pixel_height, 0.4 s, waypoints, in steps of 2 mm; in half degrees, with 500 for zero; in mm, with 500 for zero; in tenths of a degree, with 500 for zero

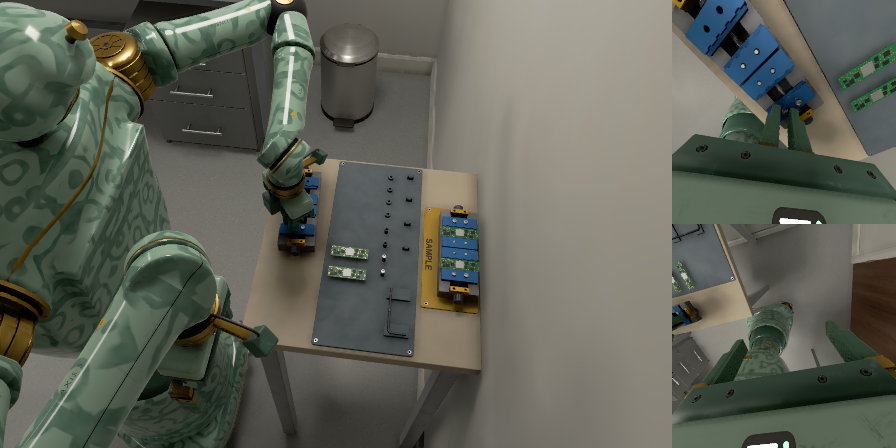R -148 649 228, 0 100 0, -13 0 -99, 110. L -82 897 595, 0 100 0, 55 0 -84, 12. Base. Camera 1804, 1 83 55, 100 -1 0

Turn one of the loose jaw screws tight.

R211357577 L290222454500489500500 B500500500
